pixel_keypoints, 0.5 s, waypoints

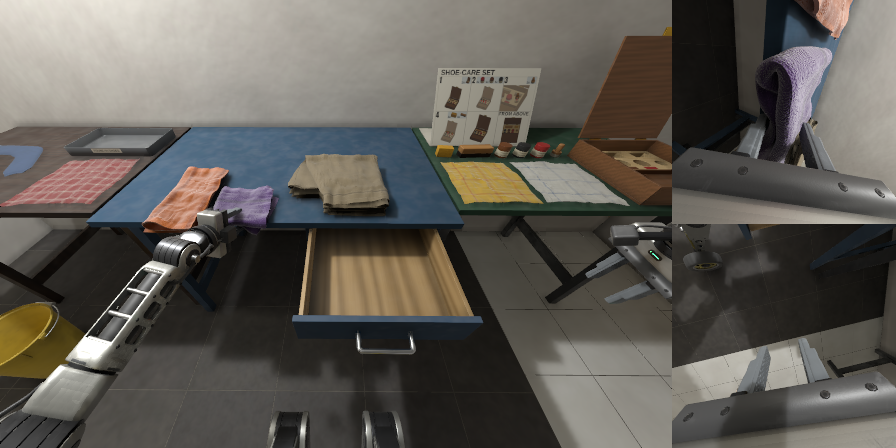R 512 116 424, 0 64 77, 0 -77 64, 40. L -280 -12 637, 16 -35 92, 7 -93 -36, 45. Base. Head 0 45. Camera 1244, 0 -71 -71

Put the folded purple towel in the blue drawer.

L370507477398465478400502484 B500500500 E500500
